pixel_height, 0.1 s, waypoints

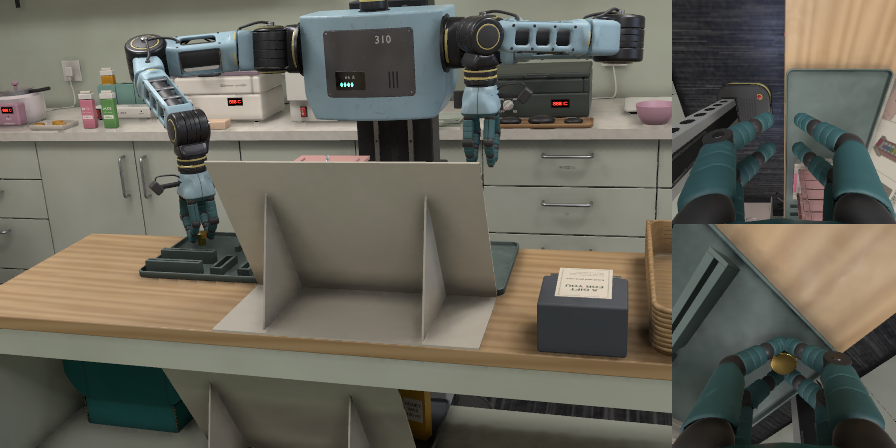R -313 528 1677, 0 100 0, -45 0 89, 0, tips 19 -4 129, 19 5 130, -19 5 131, -19 -5 130. L 244 379 1562, 0 100 0, -31 0 -95, 19, tips 19 18 131, 19 -18 131, -19 -17 131, -19 17 131. Base. Camera 555, -2 30 95, 100 7 0

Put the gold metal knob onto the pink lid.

R201223048t499526482i500461466m500460464r500539465 L482156176500500500501t500500500i500499500m500500500r500499500 B500500500
